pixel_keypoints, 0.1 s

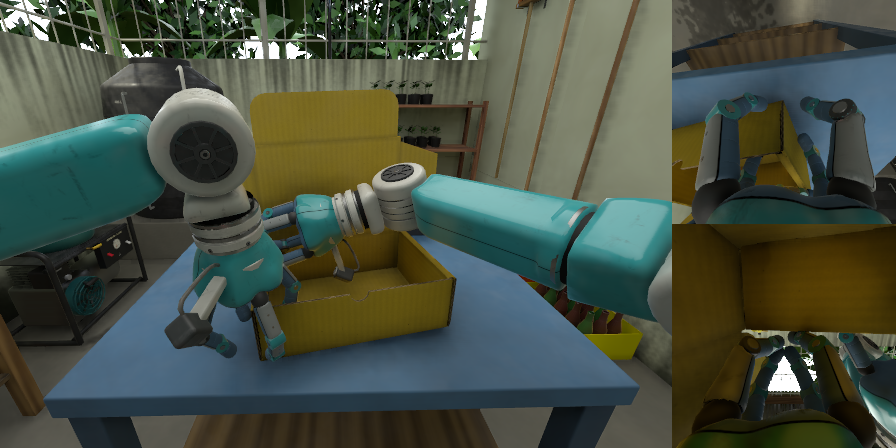R -116 28 412, -95 30 11, -21 -36 -91, 4, tips 0 -9 123, 15 0 127, 0 9 123, -8 0 123. L -88 119 336, 5 85 52, -77 36 -52, 51, tips 0 32 123, 33 0 123, 0 -32 123, -33 0 123. Base. Head 0 22. Camera 277, 0 -93 -38

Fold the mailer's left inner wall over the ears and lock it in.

R496490493417532490410526499t500501500i526500503m500499500r500500499 L404525508399684502447629513t500500500i501500500m500500500r500500500 B500500500 E499500
